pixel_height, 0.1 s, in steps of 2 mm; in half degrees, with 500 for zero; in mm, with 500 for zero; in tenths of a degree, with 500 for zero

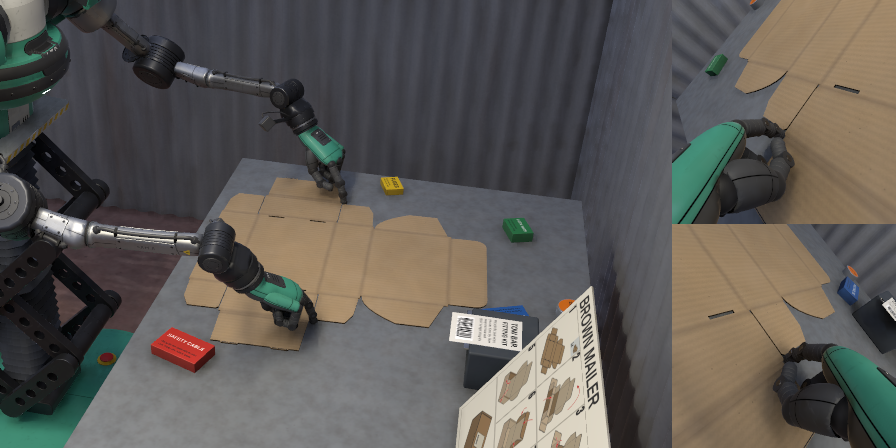R -58 940 1166, 0 100 0, 96 0 29, 0, tips 33 78 94, 27 112 121, 5 40 64, -10 38 59, -22 37 54. L 9 940 1658, 1 100 1, -85 0 53, 0, tips 33 -78 94, 28 -112 120, 6 -40 64, -10 -38 59, -22 -38 54. Base. Camera 1727, 2 53 85, 100 -4 0

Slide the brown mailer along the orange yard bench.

R259325392500501501500t500500500i502496502m500500501r500500500l500500500 L309187391500502501500t500500501i501502501m500500500r500500500l500500500 B500500500
